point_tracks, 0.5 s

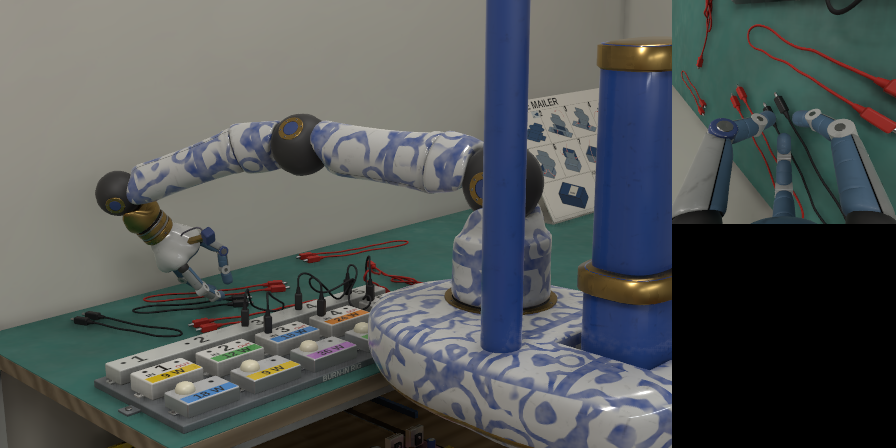R -208 110 1868, 59 64 49, -65 74 -18, 24, tips 0 -20 147, 17 10 147, -17 10 147. Base. Camera 599, -2 -97 -24
0: (170.8, 242.6, 1.809)
1: (224.9, 276.2, 1.872)
2: (208.2, 294.9, 1.864)
3: (0.000, -0.020, 0.147)
4: (0.017, 0.010, 0.147)
5: (-0.017, 0.010, 0.147)
base: (0.000, 0.000, 0.000)

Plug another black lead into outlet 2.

0: (178.9, 244.2, 1.818)
1: (232.0, 277.1, 1.883)
2: (215.7, 296.0, 1.874)
3: (0.000, -0.020, 0.146)
4: (0.018, 0.010, 0.146)
5: (-0.017, 0.010, 0.146)
